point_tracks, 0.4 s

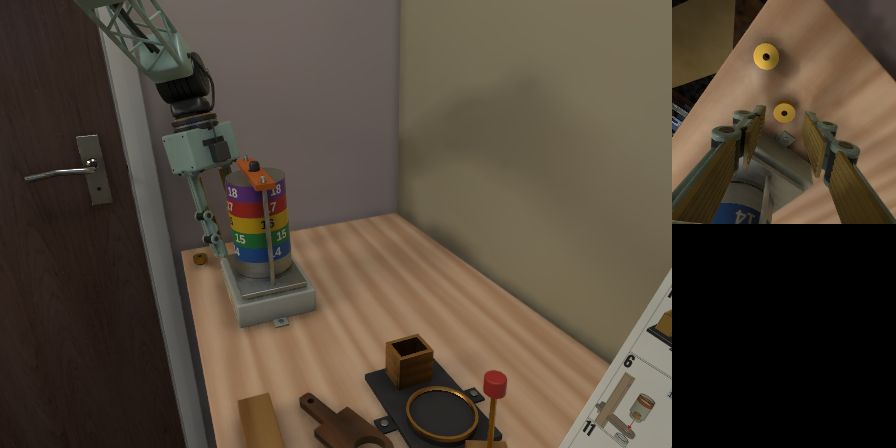R -225 36 1009, 22 94 25, 58 -33 74, 50. Camera 1273, -3 -92 -39
0: (212.8, 185.5, 0.978)
1: (216.3, 246.0, 0.983)
2: (240.8, 234.2, 1.034)

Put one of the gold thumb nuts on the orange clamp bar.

0: (213.3, 189.1, 0.980)
1: (216.8, 249.5, 0.985)
2: (241.2, 237.4, 1.037)
